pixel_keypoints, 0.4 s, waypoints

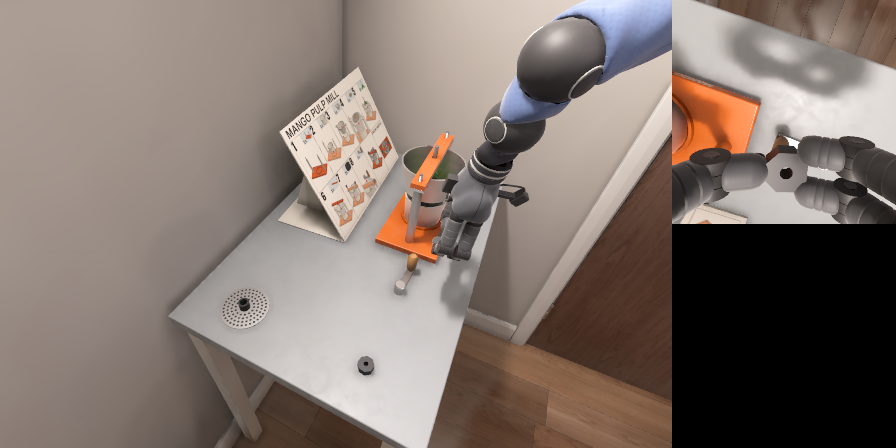R 212 30 690, -13 63 77, -23 74 -64, 17, tips 0 -22 158, 15 18 160, -15 18 160. Base. Camera 618, -1 -74 -68

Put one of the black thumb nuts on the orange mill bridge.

R659389417615445431621460453t500506498i500495497m500494497 B500500500
